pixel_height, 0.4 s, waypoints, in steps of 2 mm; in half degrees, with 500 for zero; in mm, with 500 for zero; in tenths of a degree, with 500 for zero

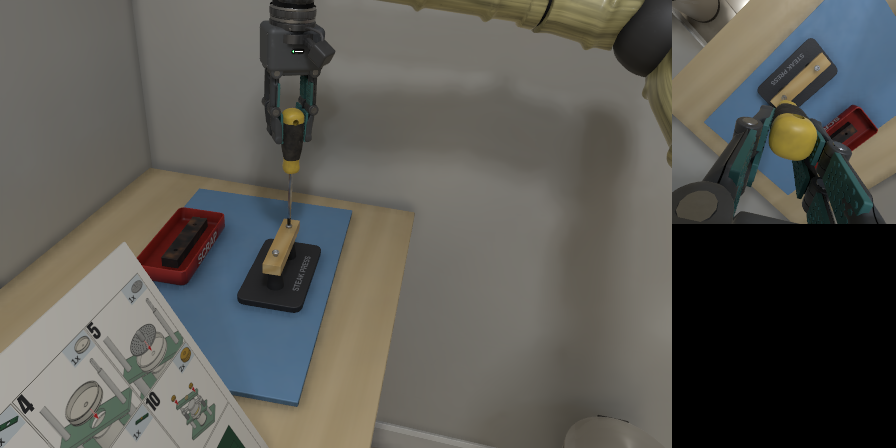R -50 303 765, -1 100 0, -93 -1 -36, 31. Base. Camera 1360, 4 53 85, 100 -7 0

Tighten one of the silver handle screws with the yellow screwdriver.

R290129525500556500491 B500500500
